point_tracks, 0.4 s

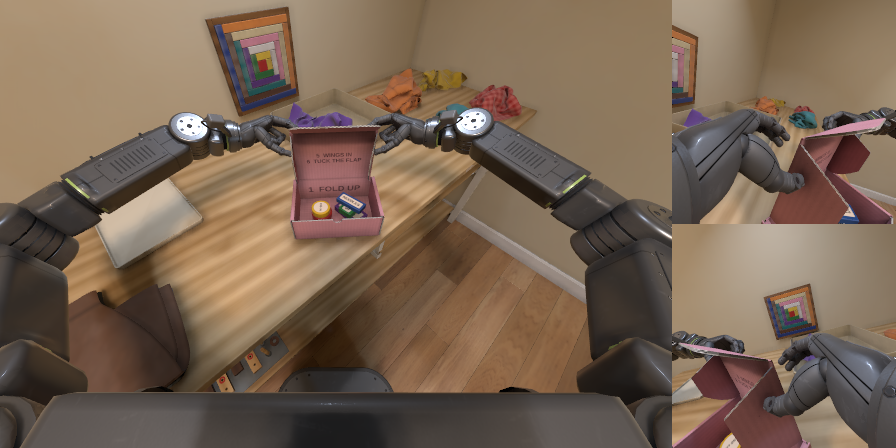R 87 -194 527, -86 45 25, -34 -86 39, 45, tips 12 10 105, 20 68 105, 5 68 105, -9 34 56, -18 33 50. L -101 -189 523, 87 41 28, -28 87 -40, 46, tips 11 -10 104, 20 -68 105, 6 -68 105, -8 -34 55, -18 -33 50. Base. Head 0 52. Camera 1279, 0 -61 -79
0: (420.5, 111.2, 0.498)
1: (377.7, 150.6, 0.515)
2: (366.6, 130.8, 0.540)
3: (0.012, 0.010, 0.105)
4: (0.020, 0.068, 0.105)
5: (0.005, 0.068, 0.105)
6: (-0.009, 0.034, 0.056)
7: (-0.018, 0.033, 0.050)
10: (241.0, 114.0, 0.489)
11: (286.6, 152.4, 0.510)
12: (296.7, 131.9, 0.536)
13: (0.011, -0.010, 0.104)
14: (0.020, -0.068, 0.105)
15: (0.006, -0.068, 0.105)
16: (-0.008, -0.034, 0.055)
17: (-0.018, -0.033, 0.050)
base: (0.000, 0.000, 0.000)
head: (0.001, 0.909)

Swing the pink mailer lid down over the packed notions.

0: (415.6, 111.8, 0.493)
1: (374.4, 153.5, 0.511)
2: (362.2, 134.2, 0.532)
3: (0.014, 0.013, 0.105)
6: (-0.009, 0.034, 0.055)
7: (-0.017, 0.033, 0.050)
10: (245.9, 115.0, 0.484)
11: (290.3, 155.5, 0.506)
12: (301.2, 135.2, 0.528)
13: (0.015, -0.013, 0.104)
15: (0.005, -0.068, 0.105)
